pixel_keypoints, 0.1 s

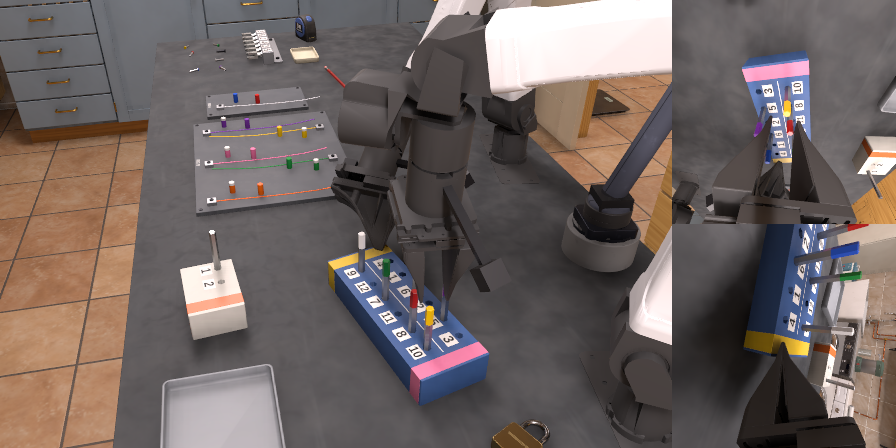R 62 26 869, -35 88 -34, -24 -43 -87, 0. L 104 71 662, 1 74 68, -99 8 -7, 26. Camera 555, -2 -83 -56

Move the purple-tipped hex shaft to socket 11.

L615451518581579518623576514
